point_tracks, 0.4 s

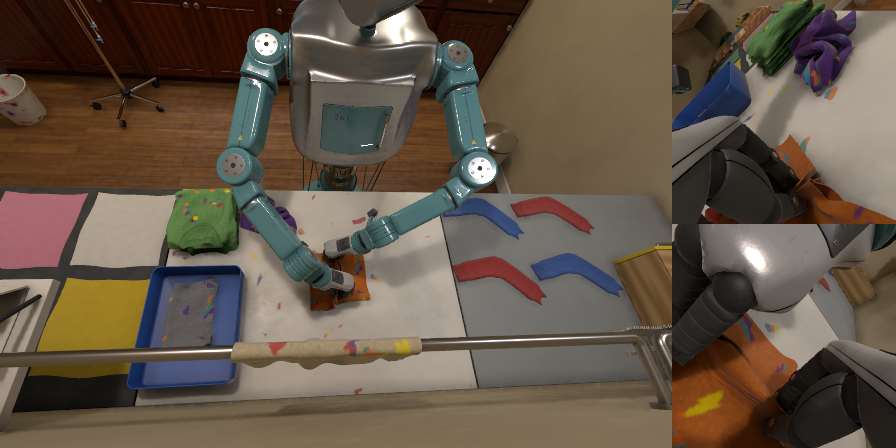R 5 205 883, -8 62 78, 100 3 9, 0, tips 16 36 125, 21 51 126, 6 51 127. L -5 104 932, -9 46 88, 99 -6 14, 1, tips 14 -34 125, 21 -50 126, 5 -51 125. Base. Camera 905, 9 -45 -89
0: (340.9, 272.7, 0.789)
1: (333.5, 292.5, 0.882)
2: (340.2, 292.6, 0.884)
3: (0.016, 0.036, 0.125)
4: (0.021, 0.051, 0.126)
5: (0.006, 0.051, 0.127)
10: (337.3, 240.5, 0.826)
11: (336.8, 256.0, 0.933)
12: (330.1, 256.5, 0.930)
13: (0.014, -0.034, 0.125)
14: (0.021, -0.050, 0.126)
15: (0.005, -0.051, 0.125)
base: (0.000, 0.000, 0.000)

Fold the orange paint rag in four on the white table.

0: (342.8, 266.0, 0.748)
1: (334.8, 288.5, 0.839)
2: (341.9, 288.6, 0.841)
3: (0.019, 0.074, 0.106)
4: (0.019, 0.028, 0.113)
5: (0.005, 0.035, 0.118)
10: (339.2, 231.7, 0.786)
11: (338.7, 250.2, 0.891)
12: (332.0, 250.7, 0.889)
13: (0.019, -0.070, 0.107)
14: (0.018, -0.026, 0.113)
15: (0.005, -0.038, 0.119)
